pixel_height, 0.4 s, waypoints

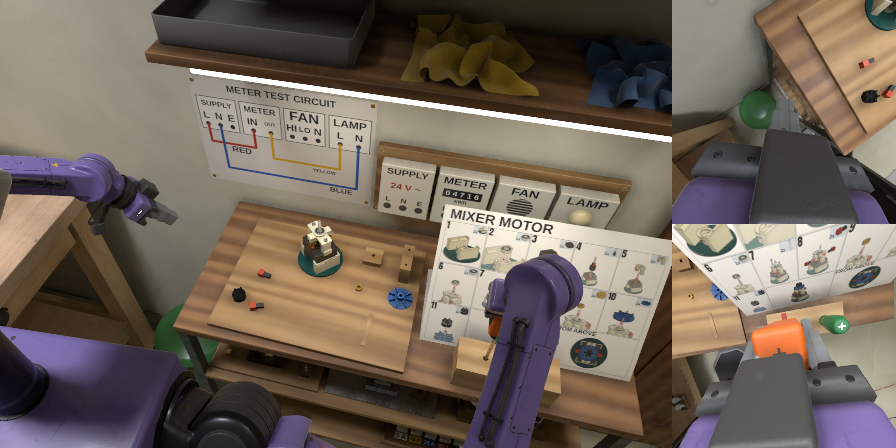R 293 721 446, 11 91 39, 96 0 -27, 46. L -372 820 755, 45 84 29, 53 0 -85, 0. Base. Camera 947, 0 74 67, 100 0 0

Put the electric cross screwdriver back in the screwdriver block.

R499325181500499500490 L169216127499500501500 B500500500
